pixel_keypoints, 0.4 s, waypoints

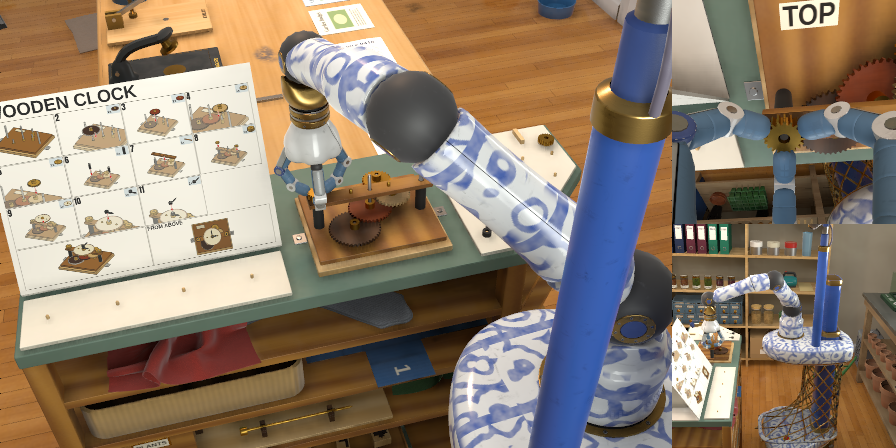R -31 -44 1267, 5 76 65, 93 20 -31, 23, tips 0 -20 131, 17 10 132, -16 10 132. Base. Camera 1788, -5 -76 -65

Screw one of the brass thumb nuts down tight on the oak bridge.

R475367499473455499488463500t500506497i490495494m509495494 B500500500
